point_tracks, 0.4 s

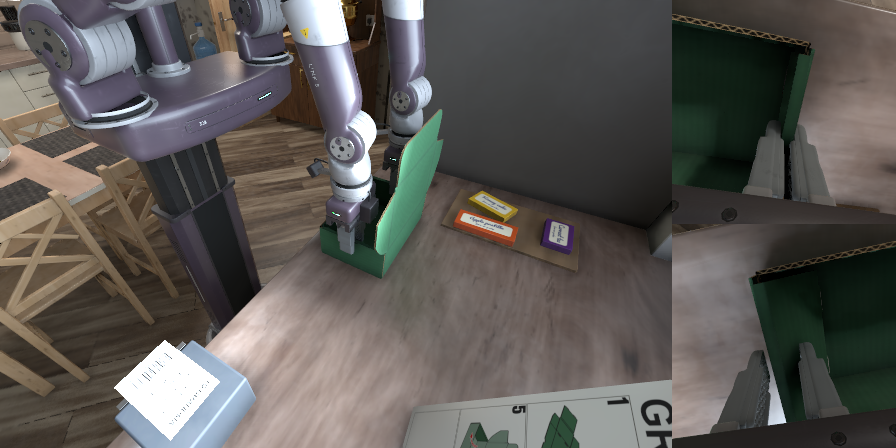R 32 32 610, 5 72 69, 54 -60 59, 29. L 149 -86 750, 2 73 68, 53 -58 62, 9. Base. Camera 497, -2 -75 -66
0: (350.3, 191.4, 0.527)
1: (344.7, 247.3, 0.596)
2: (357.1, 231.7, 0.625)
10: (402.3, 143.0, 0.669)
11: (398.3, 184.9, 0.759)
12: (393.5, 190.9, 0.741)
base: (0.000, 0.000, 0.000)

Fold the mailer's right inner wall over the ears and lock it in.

0: (357.2, 186.8, 0.545)
1: (348.1, 243.6, 0.603)
2: (353.2, 238.8, 0.617)
10: (402.3, 143.8, 0.669)
11: (397.9, 185.9, 0.758)
12: (394.6, 190.2, 0.746)
